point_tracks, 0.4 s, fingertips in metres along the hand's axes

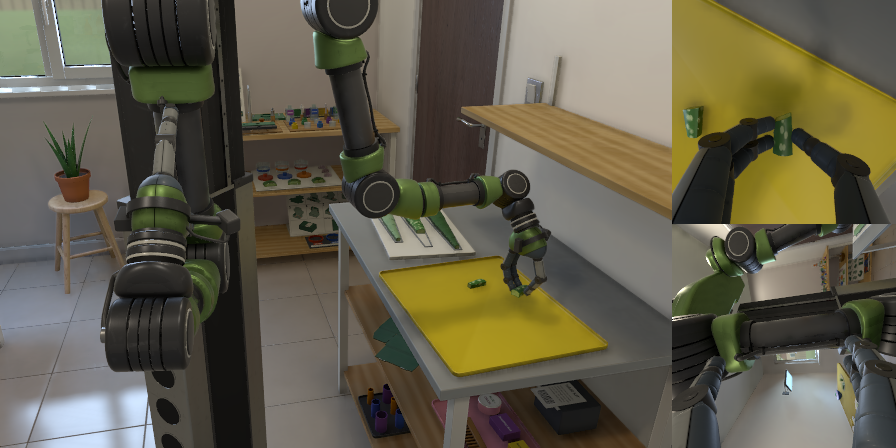R -203 -67 735, -10 -52 85, -6 86 51, 126, tips 0 -75 146, 12 74 147, -12 74 147. L 440 148 1379, 0 92 39, 58 31 -75, 16, tips 0 16 145, 12 -17 147, -12 -17 147. Base. Camera 1530, 0 -92 -39
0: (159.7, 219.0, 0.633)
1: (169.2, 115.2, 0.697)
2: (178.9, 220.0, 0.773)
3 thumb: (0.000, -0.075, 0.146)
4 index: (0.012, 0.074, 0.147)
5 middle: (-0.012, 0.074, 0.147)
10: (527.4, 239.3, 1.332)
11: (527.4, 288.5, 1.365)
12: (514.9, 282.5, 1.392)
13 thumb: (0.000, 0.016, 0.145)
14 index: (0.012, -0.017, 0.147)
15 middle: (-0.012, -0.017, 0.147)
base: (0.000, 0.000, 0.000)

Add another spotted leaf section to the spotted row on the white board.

0: (160.0, 219.1, 0.633)
1: (169.4, 115.3, 0.697)
2: (179.2, 220.1, 0.772)
10: (490.6, 218.1, 1.436)
11: (489.3, 262.5, 1.479)
12: (487.1, 258.4, 1.498)
13 thumb: (0.000, 0.011, 0.144)
14 index: (0.012, -0.013, 0.146)
15 middle: (-0.012, -0.012, 0.146)
